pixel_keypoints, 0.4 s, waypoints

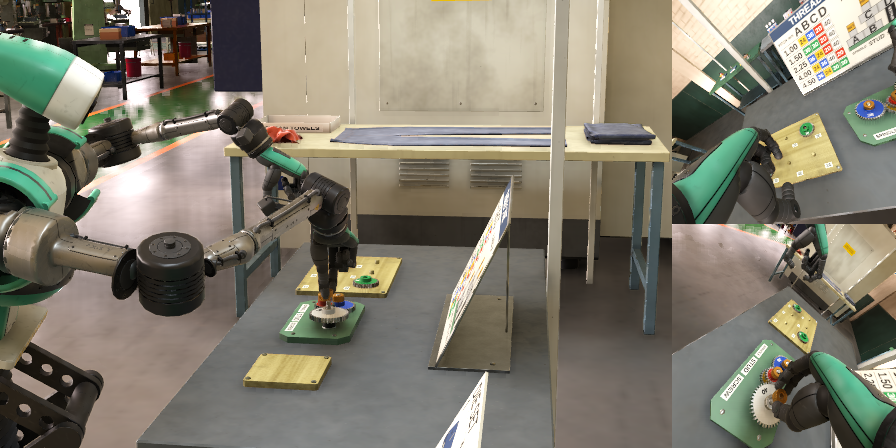R -17 114 1821, 1 97 24, 12 -24 96, 14, tips 15 33 124, 24 61 125, 6 62 125, -10 43 56, -22 41 51. L -94 -25 2094, 1 97 23, -100 3 -7, 21, tips 17 -22 106, 17 -72 108, 6 -44 74, -10 -41 66, -21 -39 60. Camera 619, -2 -97 -23

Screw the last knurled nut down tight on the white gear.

R489500500489601504491595496t501515496i499493498m500492497r500500500l500500500 L452393500441480500464480500t500500500i500500500m500499499r500500499l500500500
